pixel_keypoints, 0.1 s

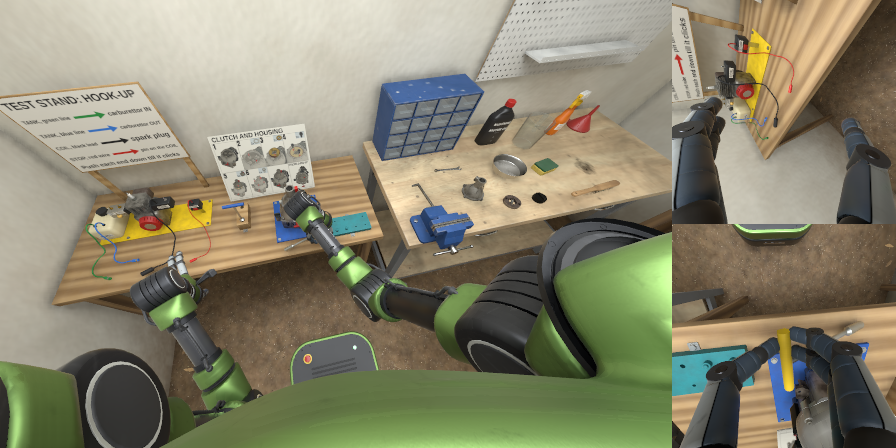R -68 57 901, -10 55 83, -96 15 -22, 7, tips 0 -12 144, 12 13 146, -12 13 146. L -458 161 707, -46 -17 87, 39 84 38, 126, tips 0 75 145, 12 -74 147, -12 -74 147. Base. Head -12 58. Camera 1704, 0 -53 -85

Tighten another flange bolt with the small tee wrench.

R481492496483517495480518499t500525486i500480491m500478490 L351599500 B500500500
